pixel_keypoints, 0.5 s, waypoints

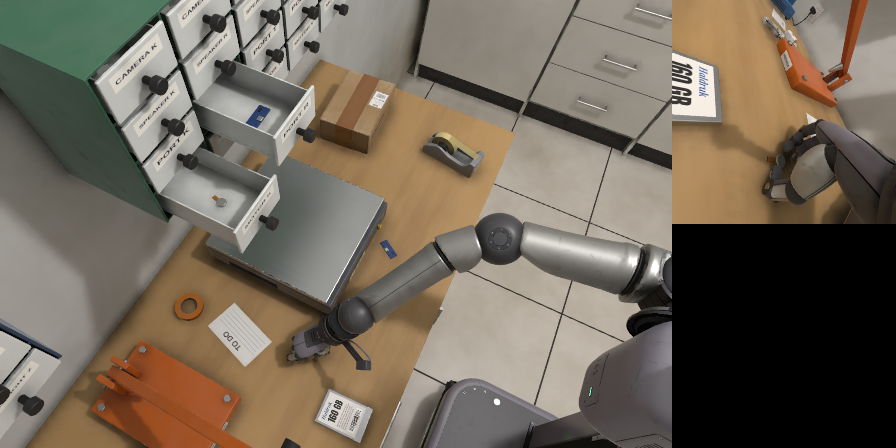R -57 286 1048, -2 49 87, -98 18 -13, 14, tips 14 21 90, 14 58 91, 5 37 62, -8 33 56. Camera 1052, 1 -49 -87

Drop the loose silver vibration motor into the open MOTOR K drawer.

R471672502478694501467698502t500505500i500493500m500500500r500500500
